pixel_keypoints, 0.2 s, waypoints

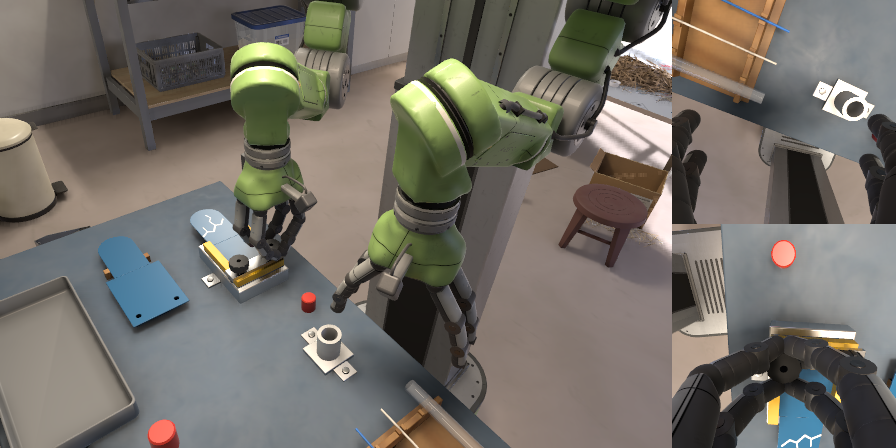R -97 30 740, -5 78 63, -71 41 -57, 0, tips 19 -6 146, 18 6 147, -18 6 146, -18 -6 146. L 77 108 567, -5 78 62, -88 -34 35, 126, tips 18 74 147, 18 -74 147, -18 -74 147, -18 74 147. Base. Camera 1377, 5 -78 -62

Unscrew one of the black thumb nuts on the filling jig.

R432429499438520504431536494t499510494i500481490m500483491r500517491 L581521500
